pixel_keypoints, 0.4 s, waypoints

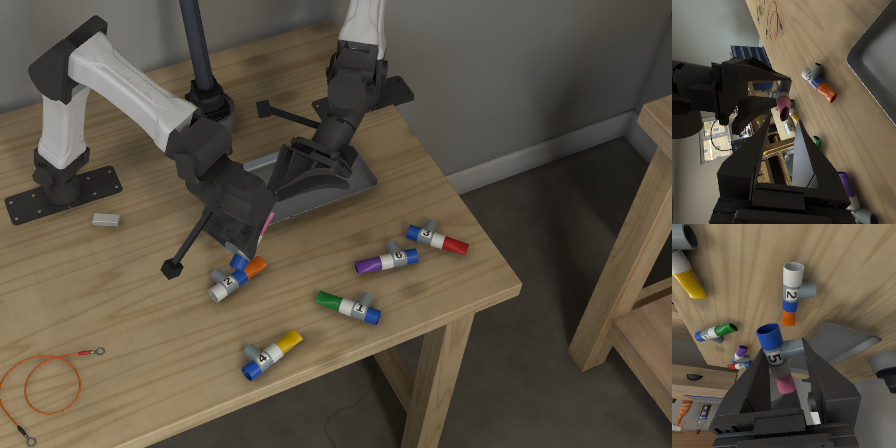R -155 40 1538, 28 36 89, -83 -37 41, 45. L -97 -54 1557, -47 87 -16, 31 33 89, 34. Camera 2139, 4 -62 -78

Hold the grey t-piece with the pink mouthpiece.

R372496500415546501386525499 L474357500445460499433441499
